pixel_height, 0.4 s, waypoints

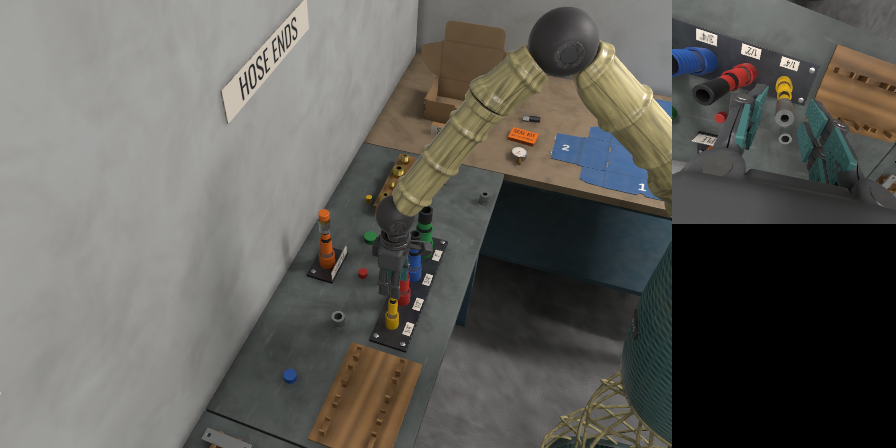R 91 1204 958, 1 100 -1, -38 0 -92, 48. Base. Camera 1388, -3 72 69, 100 4 0

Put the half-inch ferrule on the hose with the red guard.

R405254229500500500504 B500500500
